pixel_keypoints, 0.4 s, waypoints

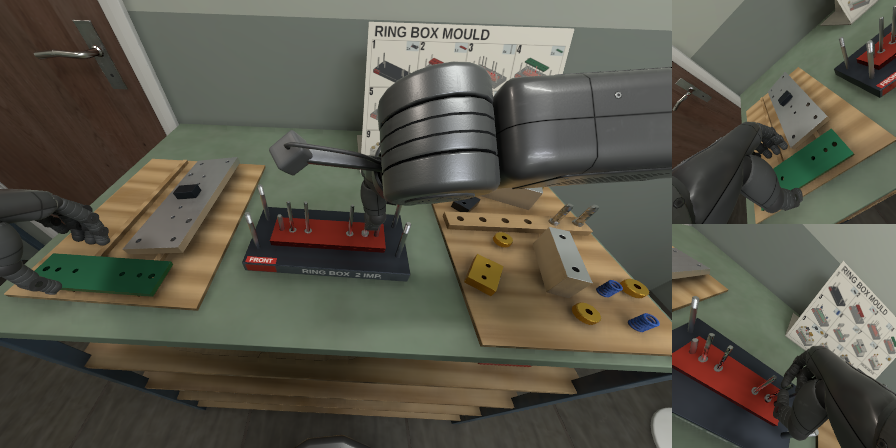R 52 -12 375, -2 62 78, 7 -78 62, 0, tips 18 36 106, 19 53 108, 7 45 63, -10 42 56, -22 42 51. L -346 46 318, -2 68 73, -8 73 -68, 60, tips 15 -9 124, 21 -84 125, 4 -84 125, -12 -85 122, -28 -87 109. Base. Head -4 30. Camera 336, 2 -69 -73

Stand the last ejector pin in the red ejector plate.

R545392508532498502532481509t501506497i501495497m500500500r500500500l500500500 L146443500210593495263515505t500500500i500500500m500500500r500500500l500500501 B500500500 E501500
